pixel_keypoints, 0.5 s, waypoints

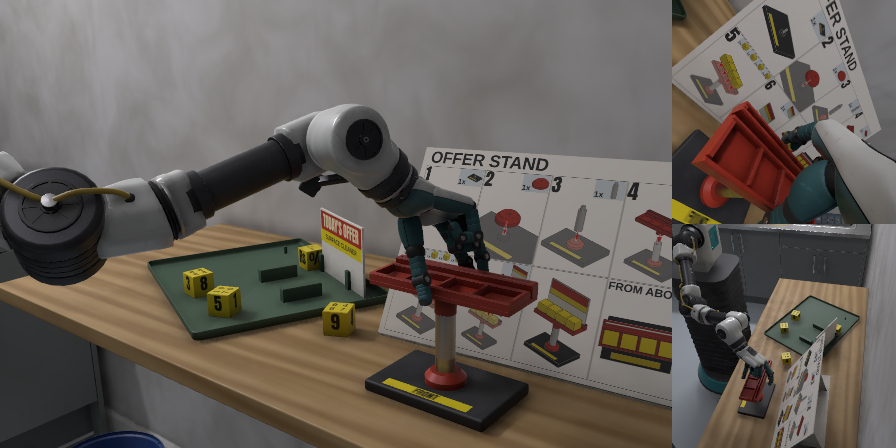R 140 68 844, 33 94 2, 68 -25 69, 96, tips 14 -9 124, 24 102 126, 6 102 126, -10 40 64, -22 40 56. Base. Camera 424, -4 -97 -25

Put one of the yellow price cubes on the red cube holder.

R578413490581574491638535483t500500500i500500500m501500500r500500502l501500503 B500500500
